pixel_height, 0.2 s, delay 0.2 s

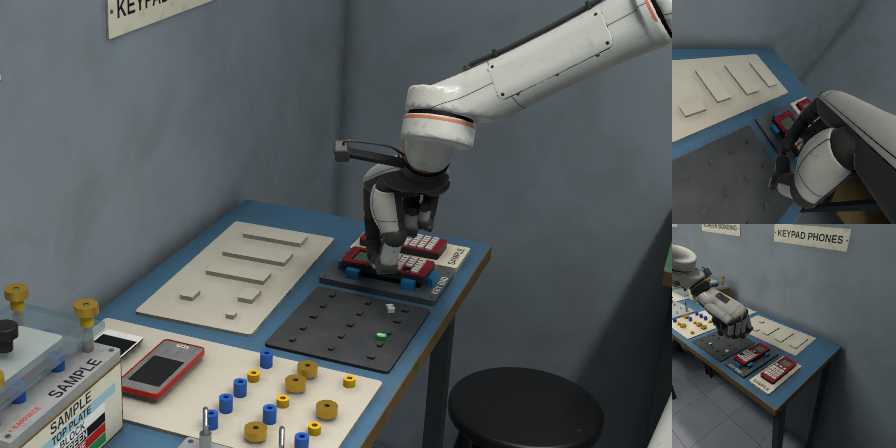R 87 645 1408, -7 100 -2, -13 1 99, 0, tips 24 51 155, 26 81 157, 9 63 92, -14 60 82, -31 59 74. Base. Camera 705, 2 38 92, 100 -5 0

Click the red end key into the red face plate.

R386250051501550501500t501504499i501496497m500500500r499501499l501499501 B500500500
